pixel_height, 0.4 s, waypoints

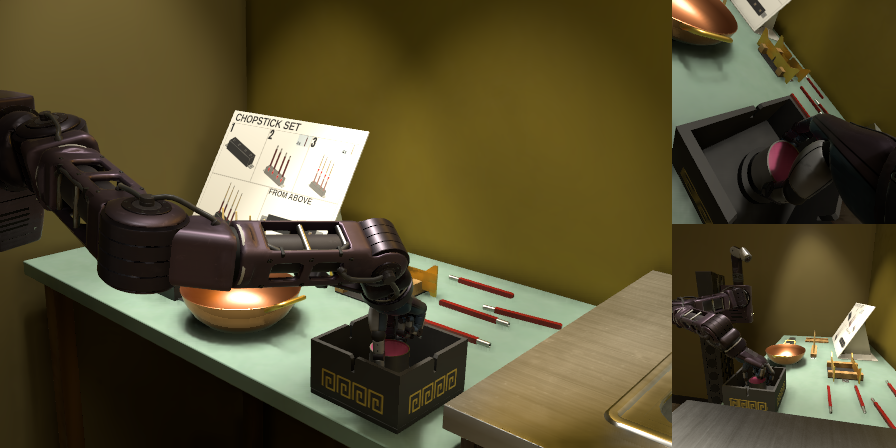R 79 444 905, 0 100 0, 38 -1 92, 46, tips 13 10 104, 20 69 105, 5 70 105, -8 35 47, -18 36 43. Base. Camera 502, 1 28 96, 100 -2 0

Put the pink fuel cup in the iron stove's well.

R387354056500500500485t502530492i499484498m500483496r500499501l500500500 B500500500
